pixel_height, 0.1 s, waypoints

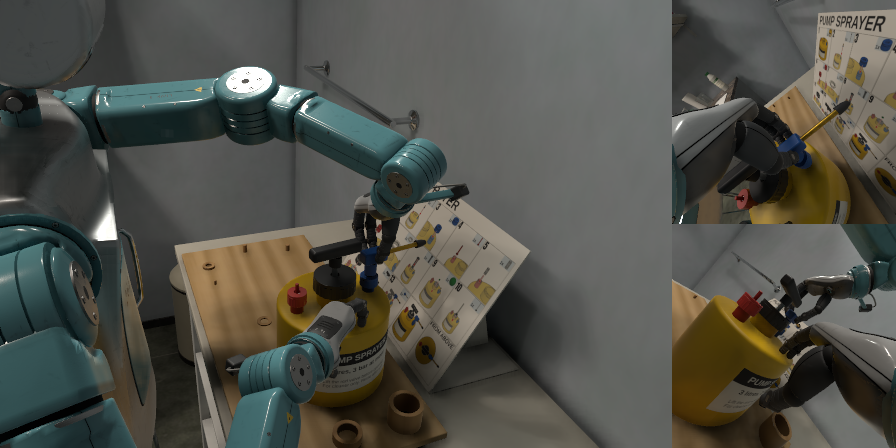R 37 547 645, 28 82 50, 40 -57 72, 70, tips 15 4 124, 24 88 126, 6 91 126. L 85 460 779, 3 100 5, 48 3 -88, 16, tips 15 -31 124, 24 -62 125, 7 -62 125. Base. Camera 696, 2 47 88, 100 -5 0

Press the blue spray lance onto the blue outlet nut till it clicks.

R343353132494499504486t500500500i500499500m500485499 L373251236500499499485t503473489i498513496m498515493 B500500500
